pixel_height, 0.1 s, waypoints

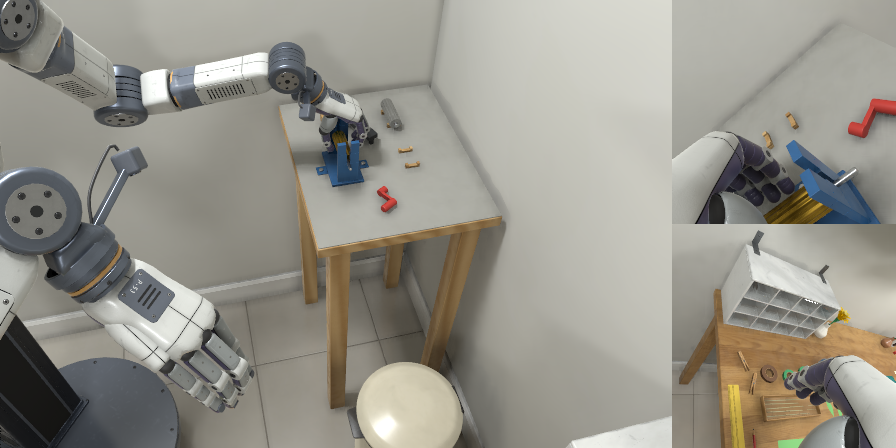R -145 548 294, 0 100 0, 92 0 -38, 96, tips 15 -12 123, 21 106 124, 4 106 125, -13 107 122, -28 104 102. L 19 820 930, 0 100 2, -98 0 -20, 37, tips 13 -21 124, 21 -72 125, 4 -74 126, -13 -78 121, -27 -96 106. Camera 886, 0 76 66, 100 -1 0

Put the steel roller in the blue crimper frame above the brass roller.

R192354339 L342139080500500500496t502496499i500503499m500502499r500505500l499521504
